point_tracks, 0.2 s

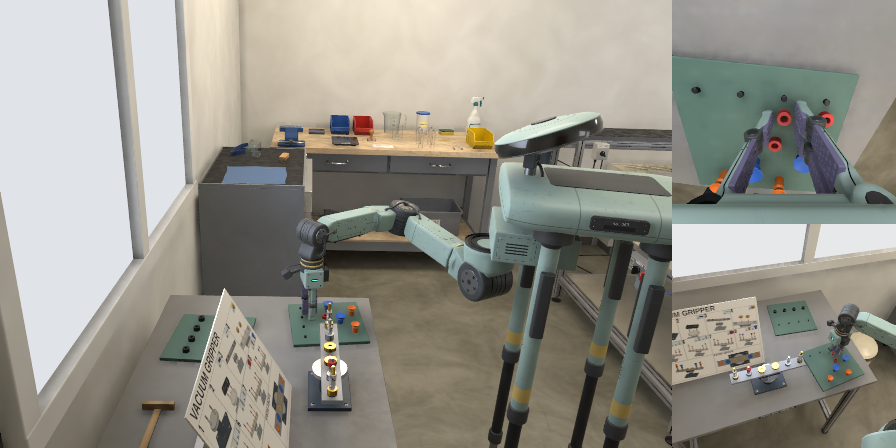R -73 253 1645, -4 93 36, -23 -36 90, 27. Base. Camera 860, 4 -93 -36
0: (310.7, 272.9, 1.602)
1: (311.3, 314.3, 1.624)
2: (308.2, 306.3, 1.666)
base: (0.000, 0.000, 0.000)

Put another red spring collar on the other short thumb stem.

0: (310.7, 272.7, 1.602)
1: (310.4, 311.8, 1.636)
2: (309.1, 308.4, 1.654)
